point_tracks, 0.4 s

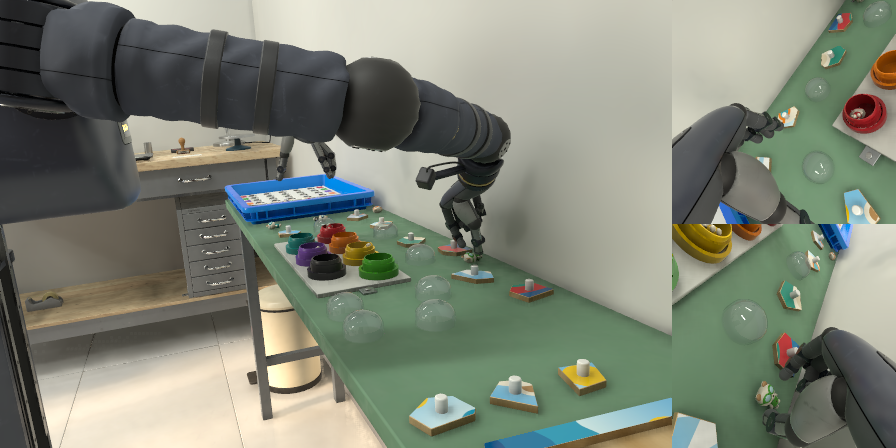R 233 35 963, 32 90 30, -34 -19 92, 21, tips 15 22 124, 15 72 126, 7 43 74, -10 40 66, -22 40 59. L -71 -113 1257, 8 97 22, -99 4 15, 96, tips 15 12 123, 21 -106 124, 4 -106 125, -13 -107 122, -28 -104 102. Base. Camera 301, -8 -97 -22
0: (450.7, 179.7, 0.928)
1: (474.7, 245.7, 0.944)
2: (461.7, 240.6, 0.982)
3: (0.015, 0.022, 0.124)
4: (0.015, 0.072, 0.126)
5: (0.007, 0.043, 0.074)
6: (-0.010, 0.040, 0.066)
7: (-0.022, 0.040, 0.059)
10: (299.0, 120.3, 1.230)
11: (279.1, 175.0, 1.266)
12: (328.9, 172.1, 1.249)
13: (0.015, 0.012, 0.123)
14: (0.021, -0.106, 0.124)
15: (0.004, -0.106, 0.125)
16: (-0.013, -0.107, 0.122)
17: (-0.028, -0.104, 0.102)
base: (0.000, 0.000, 0.000)

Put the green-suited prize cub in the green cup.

0: (450.9, 191.3, 0.932)
1: (475.0, 256.8, 0.949)
2: (461.9, 251.2, 0.987)
3: (0.015, 0.021, 0.124)
4: (0.015, 0.072, 0.125)
5: (0.007, 0.044, 0.073)
7: (-0.021, 0.040, 0.059)
10: (299.1, 120.3, 1.230)
11: (279.1, 175.0, 1.265)
12: (328.9, 172.1, 1.248)
